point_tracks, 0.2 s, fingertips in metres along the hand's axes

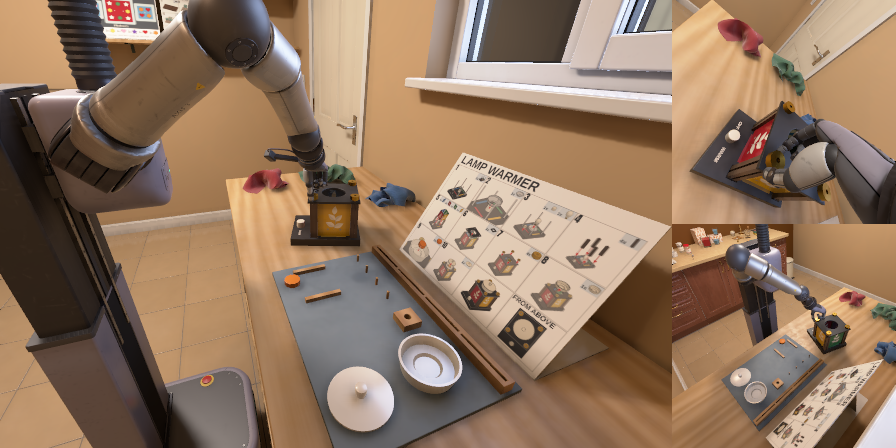R -59 -77 809, -2 89 46, 25 -44 86, 12, tips 13 22 105, 13 57 105, 5 37 62, -8 34 55. Base. Camera 458, 2 -88 -47
0: (312.3, 148.7, 0.753)
1: (310.8, 196.2, 0.795)
2: (314.6, 191.7, 0.823)
3 thumb: (0.013, 0.022, 0.105)
4 index: (0.013, 0.057, 0.105)
5 middle: (0.005, 0.037, 0.062)
6 ring: (-0.008, 0.034, 0.055)
base: (0.000, 0.000, 0.000)

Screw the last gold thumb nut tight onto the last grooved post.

0: (312.2, 148.3, 0.754)
1: (310.8, 195.7, 0.796)
2: (314.5, 191.5, 0.822)
3 thumb: (0.012, 0.022, 0.105)
4 index: (0.013, 0.052, 0.106)
